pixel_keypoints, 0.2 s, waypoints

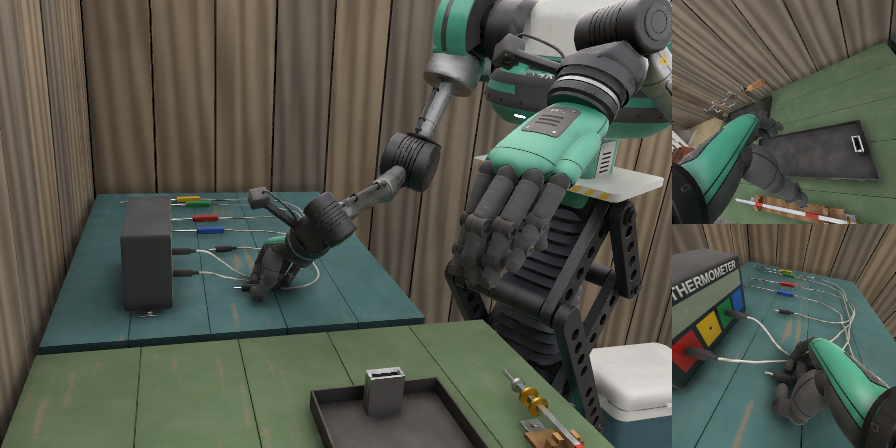R -139 114 946, -52 83 20, -16 -33 93, 11, tips 17 29 106, 18 66 107, 7 44 74, -10 40 66, -21 39 60. L 152 25 518, -7 94 33, 76 -16 63, 96, tips 15 12 123, 21 -106 124, 4 -106 125, -13 -107 122, -28 -104 102. Base. Camera 422, 7 -94 -33

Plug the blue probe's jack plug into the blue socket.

R452515500415608504415599497t500504501i501493500m500500500r500500499l501500499 L689343499 B500500500
